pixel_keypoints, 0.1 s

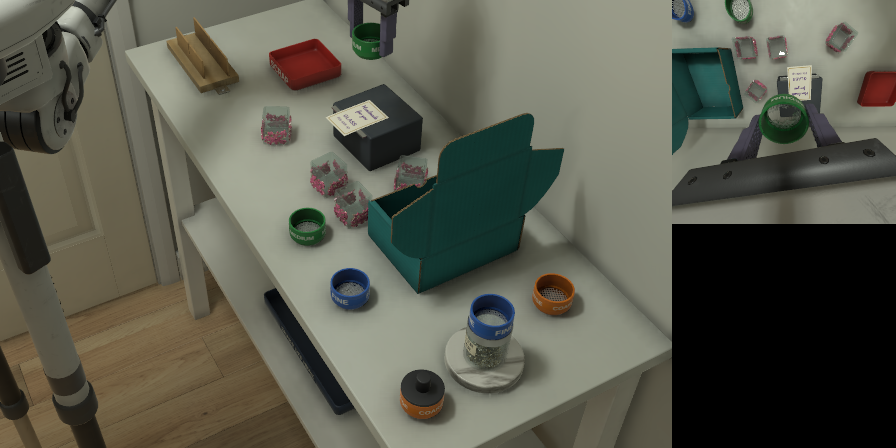R 54 -286 1402, 1 72 69, -65 -52 55, 58. Base. Camera 1827, -1 -72 -70

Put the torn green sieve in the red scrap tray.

R523123536537224536506196532 B500500500
